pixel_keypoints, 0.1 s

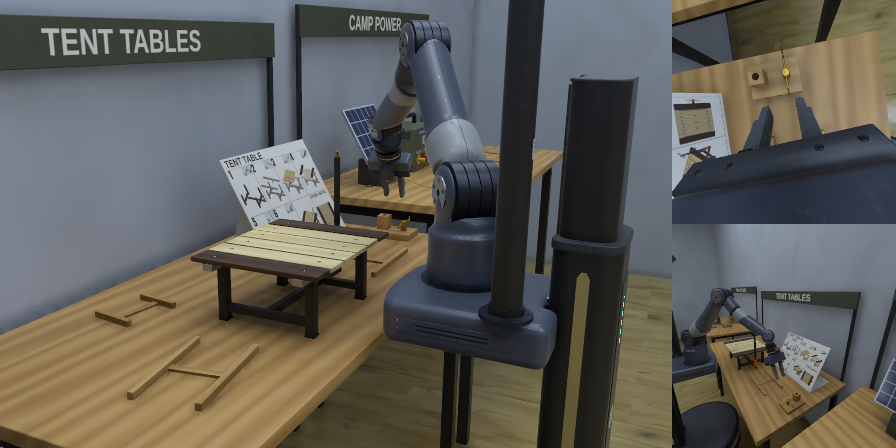R 160 -89 1949, 16 73 66, 94 9 -33, 33. Base. Camera 563, 0 -97 -26

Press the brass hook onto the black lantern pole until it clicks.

R554419523552466522569468521 B500500500
